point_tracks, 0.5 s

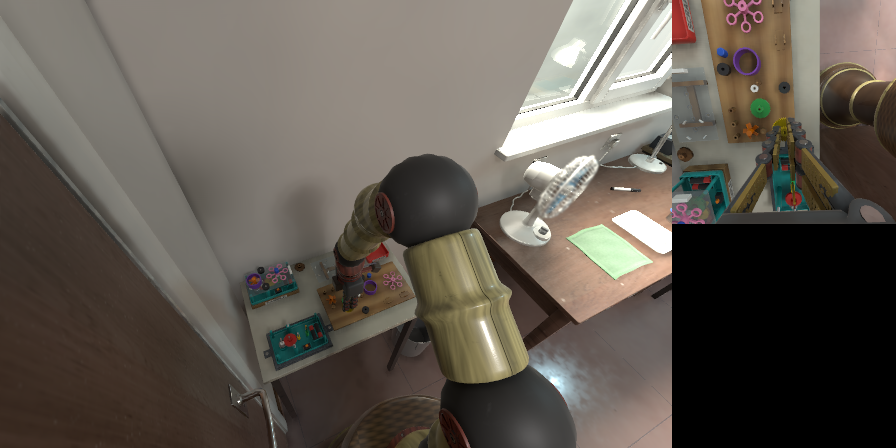R 39 253 941, 1 67 74, 37 69 -63, 9. Camera 977, 0 -67 -74
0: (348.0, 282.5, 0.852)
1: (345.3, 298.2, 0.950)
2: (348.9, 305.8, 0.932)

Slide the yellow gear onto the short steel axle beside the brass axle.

0: (313.1, 288.4, 0.784)
1: (314.1, 306.3, 0.878)
2: (316.8, 312.0, 0.866)
